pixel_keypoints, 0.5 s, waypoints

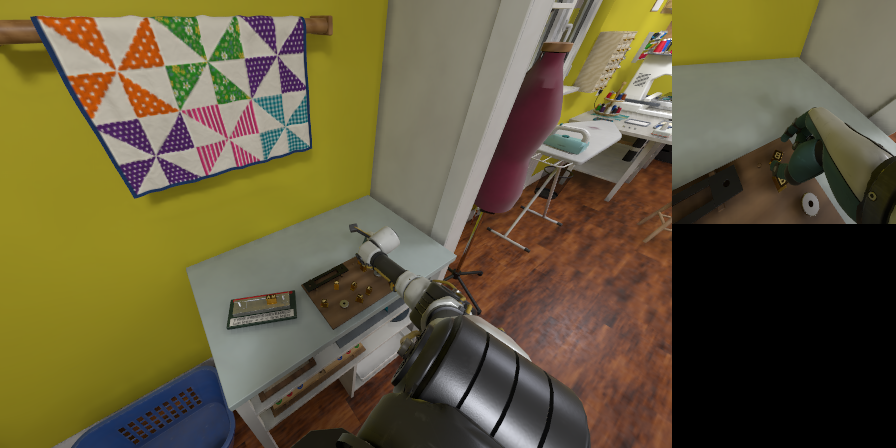R 98 110 992, -35 66 67, 28 -60 75, 20, tips 15 22 124, 15 72 126, 6 43 74, -10 40 66, -21 39 59. Base. Head -50 39. Camera 770, 0 -78 -63

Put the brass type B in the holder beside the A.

R538519517523552521524544511t500506500i500490499m500500500r500500500l500500500 B500500500
